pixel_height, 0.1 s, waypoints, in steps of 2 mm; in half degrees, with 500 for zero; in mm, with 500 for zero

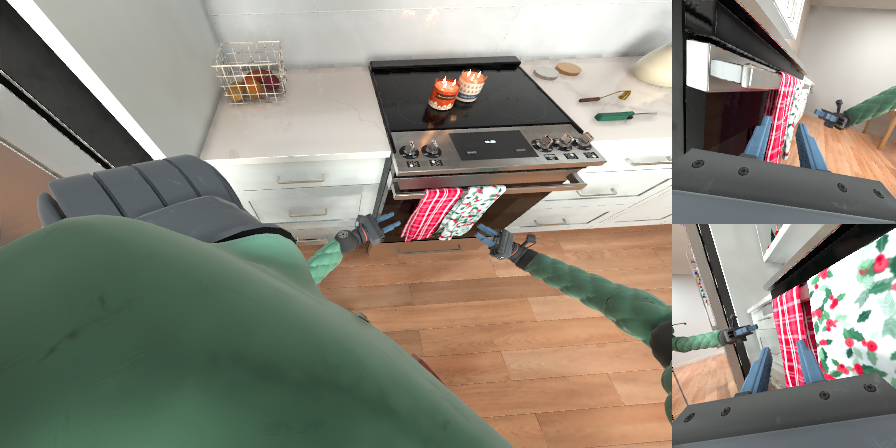R 559 769 426, -84 -21 50, 52 0 86, 35. L 221 736 461, 91 -11 40, 41 0 -91, 35. Camera 1489, 0 86 51, 100 0 0

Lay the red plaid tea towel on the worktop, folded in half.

R474234344500500500500 L391223360499500500500
